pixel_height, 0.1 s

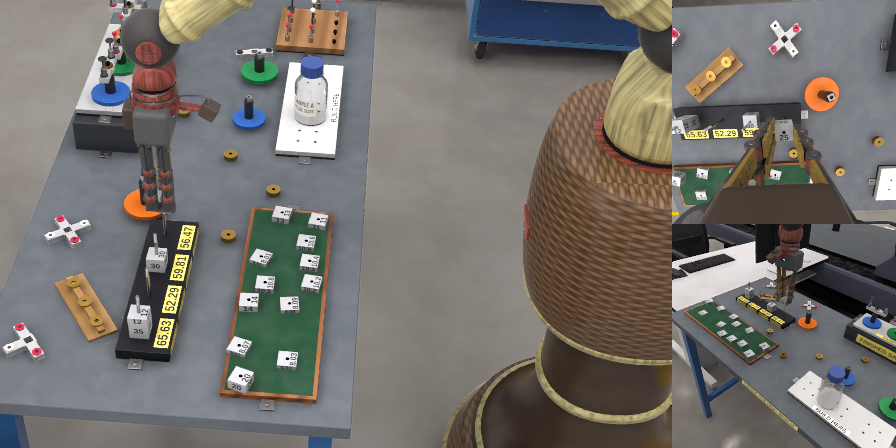R -220 1121 1325, 0 100 0, 6 0 100, 27. Camera 1231, 3 66 75, 100 -4 0

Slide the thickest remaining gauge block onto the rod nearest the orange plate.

R162203087500500500491
